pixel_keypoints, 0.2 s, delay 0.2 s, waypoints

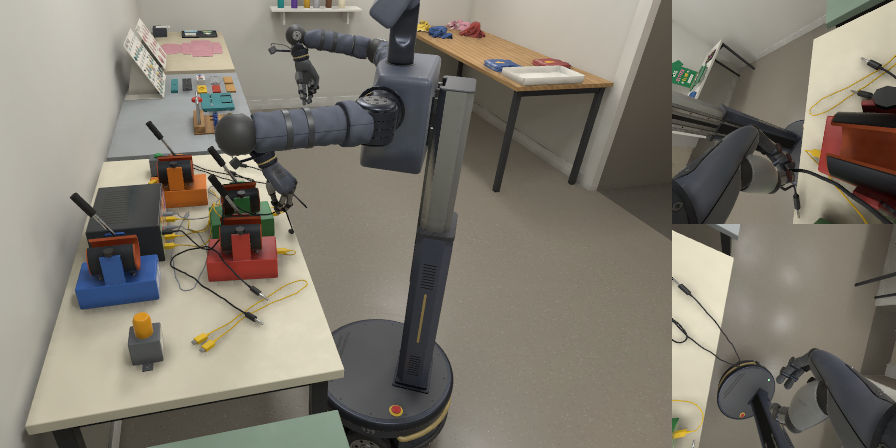R -118 -464 1868, 4 98 -19, 31 17 94, 28, tips 15 25 124, 24 68 126, 6 68 125, -10 40 66, -22 39 60. L -170 -48 1497, -11 72 68, -82 -45 35, 0, tips 15 -39 126, 23 -52 126, 7 -52 126, -10 -43 56, -22 -42 51. Base. Camera 1711, 4 -85 -52

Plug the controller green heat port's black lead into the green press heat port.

R467267500465308500470316500t500499500i500499500m500500499r500500500l500500500 L442435500437479501446486499t503477491i497512496m499511495r500500500l501501501 B500500500
